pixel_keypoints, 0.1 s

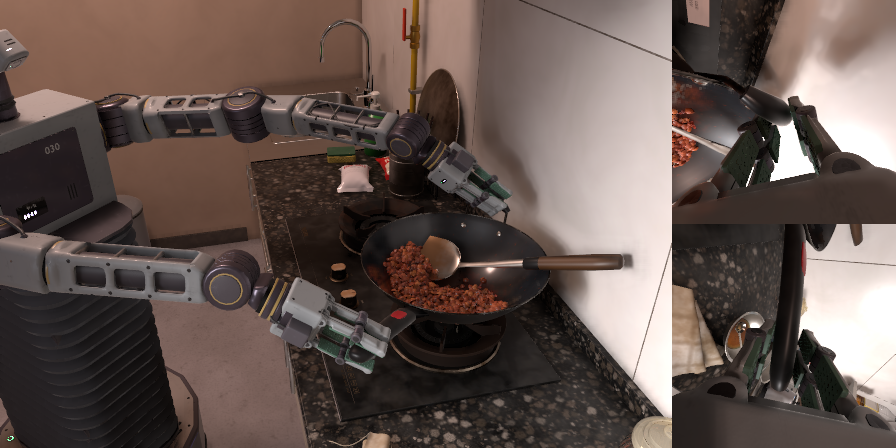R 52 186 931, 89 45 6, 39 -68 -63, 33. L 338 -51 1305, 81 58 7, 48 -74 46, 23. Camera 867, -3 -86 -51

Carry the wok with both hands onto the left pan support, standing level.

R460621505525685501536661506 L611407505657450501654461509
